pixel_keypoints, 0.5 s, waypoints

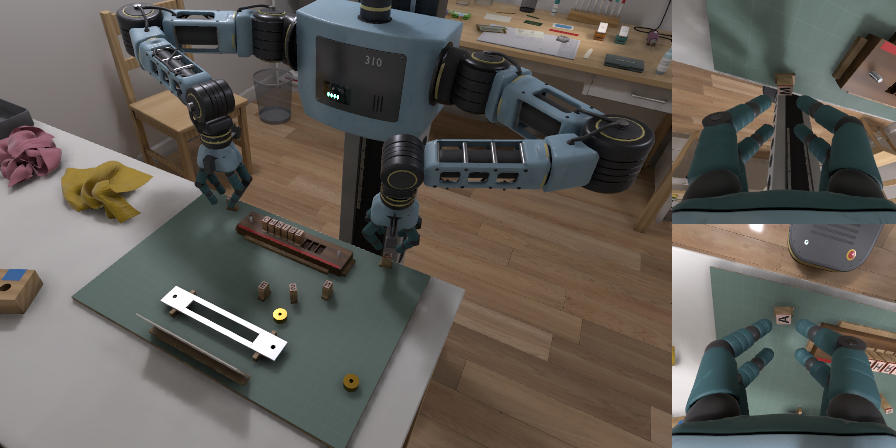R -238 -62 953, -4 75 67, 97 20 -17, 24, tips 19 -20 131, 19 20 131, -19 20 131, -19 -20 131. L 107 27 862, 2 55 83, -98 -14 11, 25, tips 19 21 131, 19 -21 132, -19 -20 131, -19 20 131. Base. Camera 659, 4 -75 -66

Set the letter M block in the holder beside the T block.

R382385500t500500500i500500500m500500500r500500500 L557481518542530516561535517t500495500i500506500m500504501r500495500 B500500500
